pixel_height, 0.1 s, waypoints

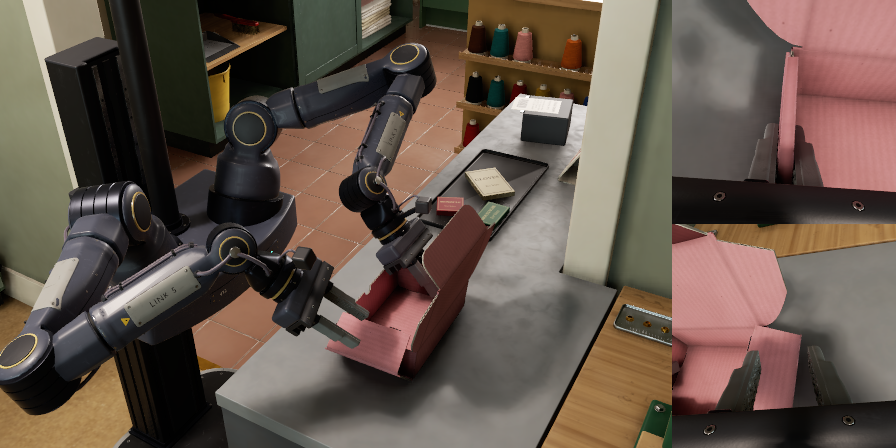R -4 756 874, 77 63 -8, -30 26 -92, 41. L 144 863 1101, 57 75 -34, -51 0 -86, 9. Base. Camera 888, -2 55 84, 100 4 0

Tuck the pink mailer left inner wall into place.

R355355093551517491500 L435289016498500499499 B500500500
